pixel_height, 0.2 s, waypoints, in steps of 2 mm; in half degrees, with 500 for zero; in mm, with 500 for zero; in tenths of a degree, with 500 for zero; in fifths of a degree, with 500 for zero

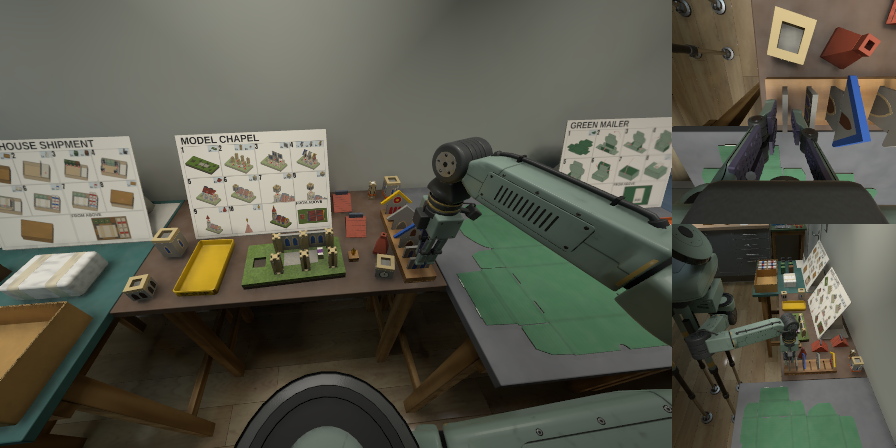R 214 425 353, 0 100 -1, -8 1 100, 18. Base. Head -5 43. Camera 1346, 0 68 73, 100 0 0

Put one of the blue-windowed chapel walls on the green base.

R421256455500500500500
